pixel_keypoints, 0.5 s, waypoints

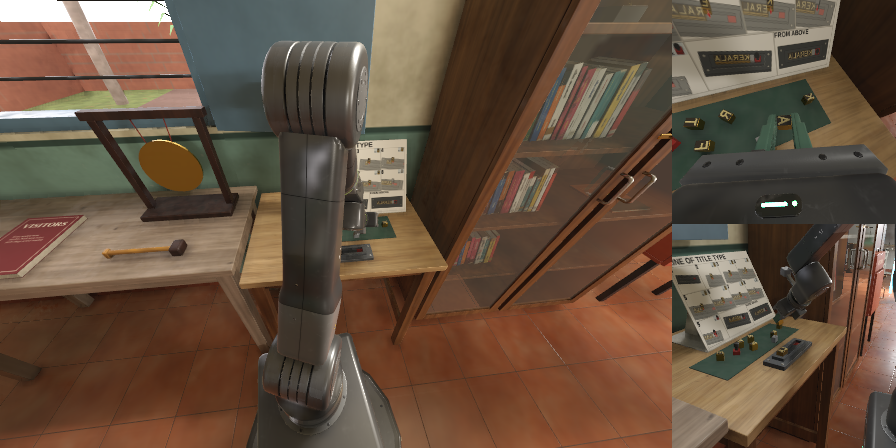R 109 -10 818, 32 4 95, 95 -1 -32, 20. Camera 619, 0 -75 -67

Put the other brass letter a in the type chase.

R532507453516506452524506476
